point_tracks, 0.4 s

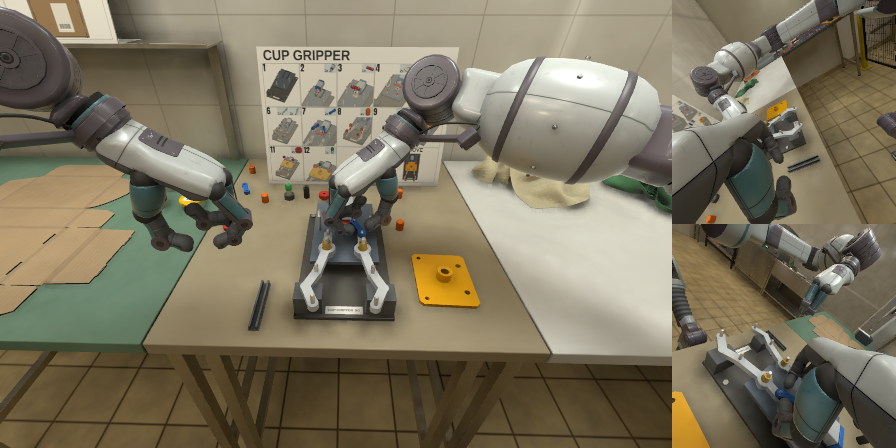R 39 12 550, -4 82 57, -94 16 -30, 8, tips 24 38 133, 26 78 135, 9 54 91. L -177 31 423, 0 80 60, -99 9 -12, 12, tips 24 -36 133, 26 -81 135, 9 -55 93. Base. Camera 391, 0 -80 -60
0: (363.1, 167.2, 0.481)
1: (364.2, 228.7, 0.554)
2: (349.8, 231.4, 0.545)
3: (0.024, 0.038, 0.133)
4: (0.026, 0.078, 0.135)
5: (0.009, 0.054, 0.091)
10: (178.0, 164.9, 0.352)
11: (192.6, 246.8, 0.421)
12: (216.8, 244.5, 0.425)
13: (0.024, -0.036, 0.133)
14: (0.026, -0.081, 0.135)
15: (0.009, -0.055, 0.093)
base: (0.000, 0.000, 0.000)

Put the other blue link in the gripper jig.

0: (363.1, 161.6, 0.476)
1: (364.2, 224.5, 0.548)
2: (349.6, 227.1, 0.540)
3: (0.025, 0.038, 0.133)
4: (0.026, 0.077, 0.135)
5: (0.009, 0.054, 0.092)
13: (0.024, -0.035, 0.133)
